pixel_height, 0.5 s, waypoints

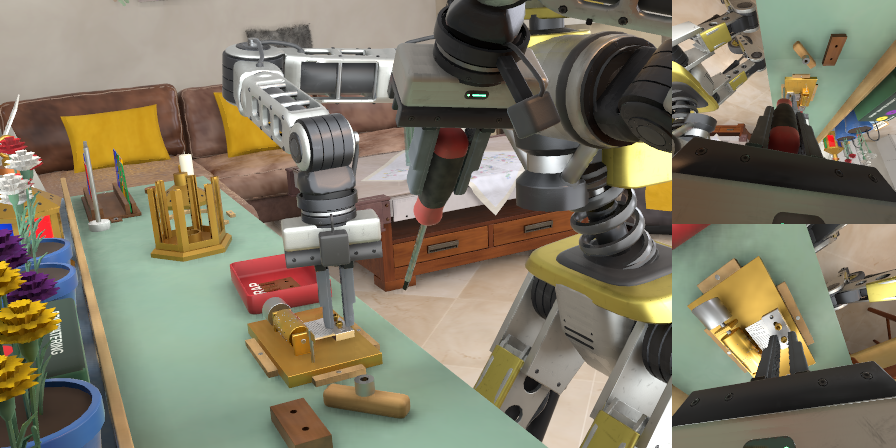R -27 349 845, 0 100 0, 99 0 11, 13. L 77 147 650, -20 85 49, -98 -13 -18, 29. Base. Camera 388, -2 27 96, 100 9 0

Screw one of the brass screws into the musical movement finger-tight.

R337315039500564500492 L438176241500500500490 B500500500
